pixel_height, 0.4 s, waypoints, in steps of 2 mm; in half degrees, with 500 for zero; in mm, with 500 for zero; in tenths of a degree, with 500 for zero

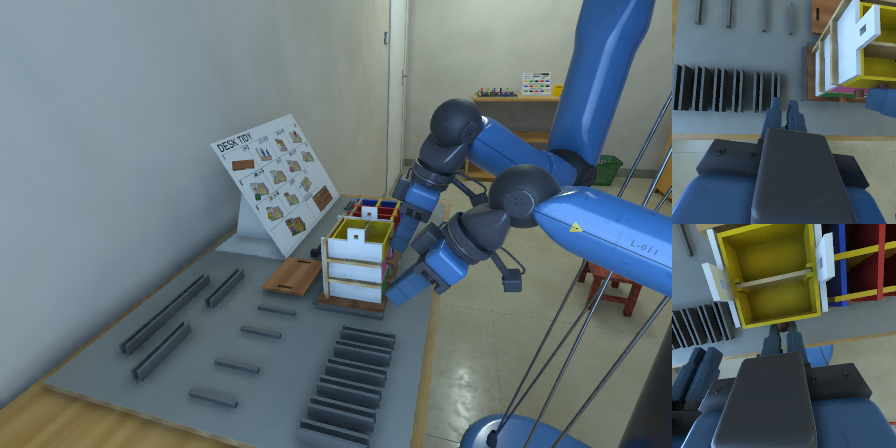R 105 317 607, -33 94 11, 31 0 95, 13. L 84 334 475, -58 77 27, 42 0 91, 12. Base. Camera 1267, -1 42 91, 100 4 0

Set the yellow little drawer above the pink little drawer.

R397240475500500501515 L398290467 B499500500
